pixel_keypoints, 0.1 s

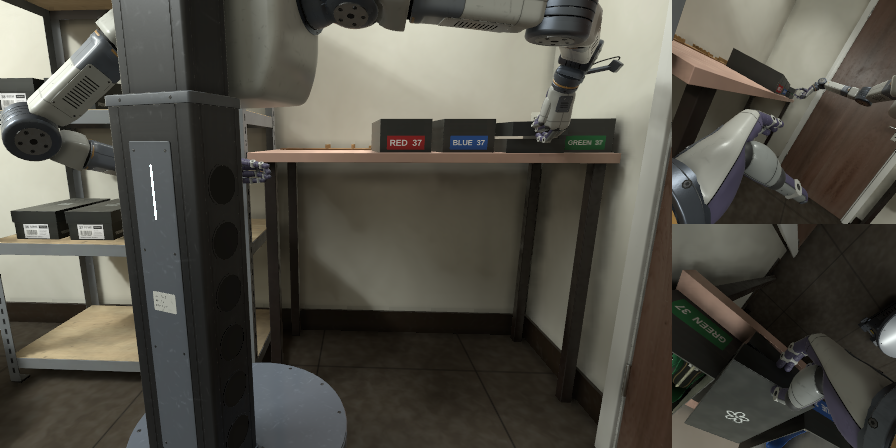R 573 -271 1061, -2 10 99, 1 99 -10, 29, tips 15 25 124, 23 68 126, 6 70 126, -10 41 59, -22 41 54. L -226 -122 982, 74 36 -56, -67 47 -58, 96, tips 15 12 123, 21 -106 124, 4 -106 125, -13 -107 122, -28 -104 102. Base. Camera 854, 0 -98 -21

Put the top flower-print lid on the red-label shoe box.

R731328500703344499704362501t504532489i499483495m500480492r500501499l500500500 L385409500 B500500500
